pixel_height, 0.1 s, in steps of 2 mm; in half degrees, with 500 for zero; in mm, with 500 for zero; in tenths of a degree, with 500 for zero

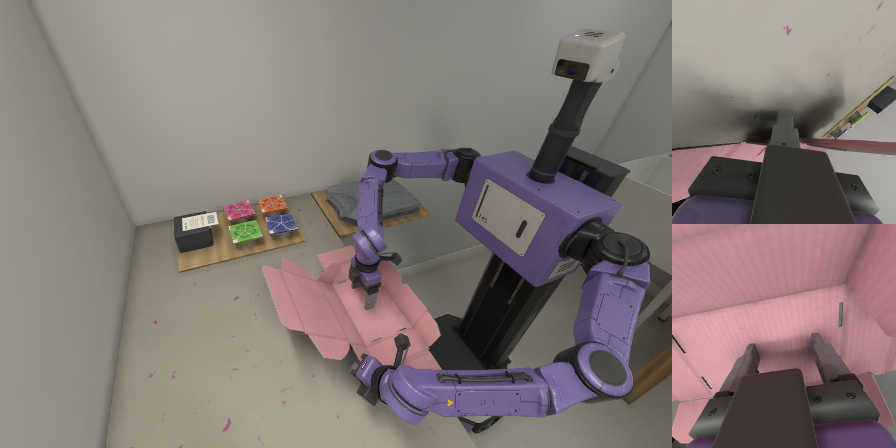R 101 727 603, -1 100 0, -41 0 91, 76. L 69 716 366, -38 73 56, -72 -62 32, 0. Base. Camera 1562, 2 61 79, 100 -3 0

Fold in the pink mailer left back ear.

R361295413500500500501 L367362429492517507500
